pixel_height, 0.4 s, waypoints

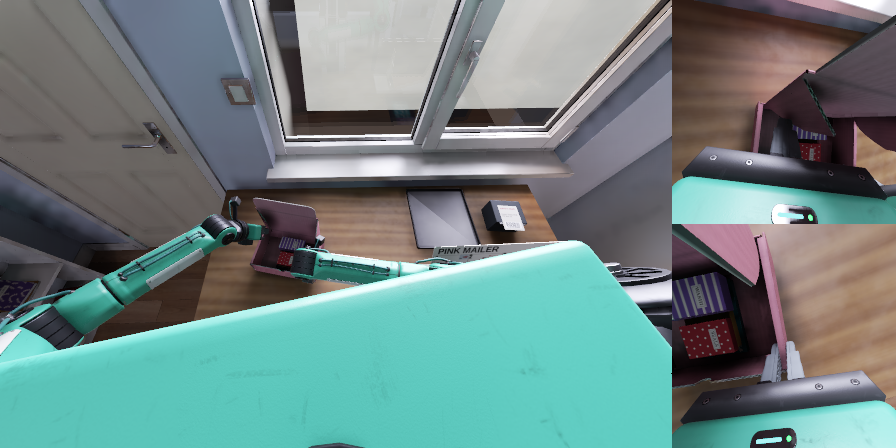R -76 830 275, 4 98 21, 98 0 -20, 9. L -256 758 404, 33 84 44, 94 -24 -25, 0. Base. Head -12 60. Camera 889, 0 87 50, 100 0 0

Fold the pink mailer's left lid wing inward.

R314271059500500501491 L271225132503496513500 B500500500 E501498
